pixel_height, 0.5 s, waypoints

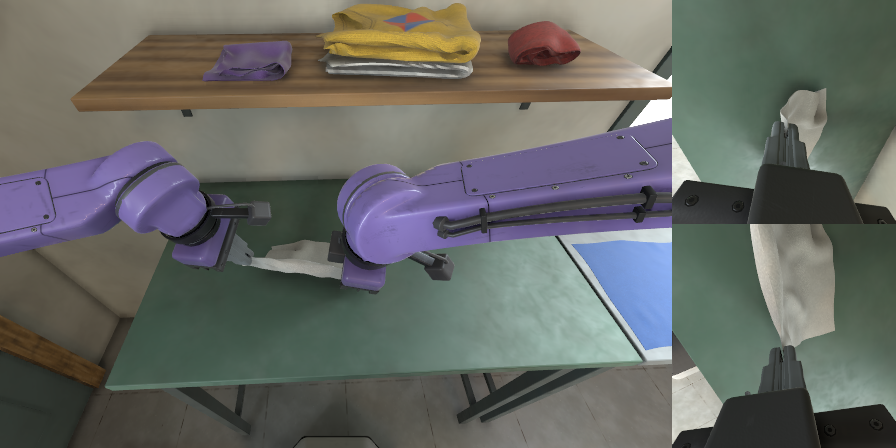R 29 396 257, -8 95 31, 15 -29 94, 2. L -156 397 287, 18 95 27, 15 -30 94, 2. Base. Head 0 48. Camera 519, 0 74 67, 100 0 0

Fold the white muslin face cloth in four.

R370212206516485498503 L245210205516484498498 B500500500 E501499
